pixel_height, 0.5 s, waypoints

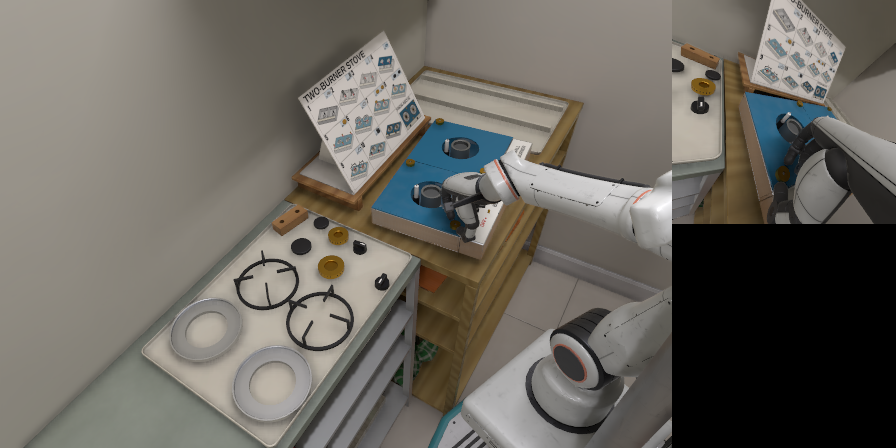R 224 870 827, 0 100 0, -25 0 97, 18, tips 24 39 155, 25 95 156, 9 62 106, -14 57 94, -30 55 85. Base. Camera 942, -6 71 70, 100 8 0

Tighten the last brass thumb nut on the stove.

R456226072500508500482t502520493i503481493m500499495r500500496l500500496
